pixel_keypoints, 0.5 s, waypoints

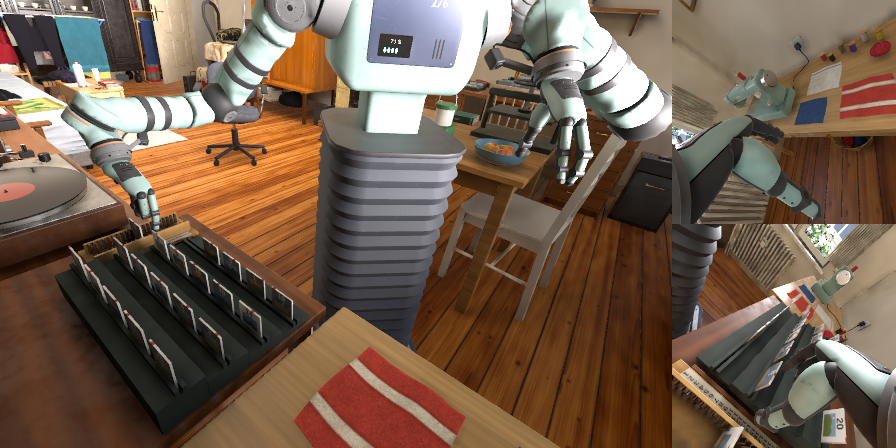R -371 -10 653, -9 85 53, 77 39 -51, 40, tips 13 3 104, 13 75 105, 5 37 61. L 300 -89 488, -7 85 52, -13 -53 84, 81, tips 13 10 103, 18 -89 104, 3 -90 105. Base. Camera 1217, 7 -85 -52

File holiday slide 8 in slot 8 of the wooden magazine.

R307418478314496478328513482t500501500i500500500m500500501 L740275500682390500727429500 B500500501
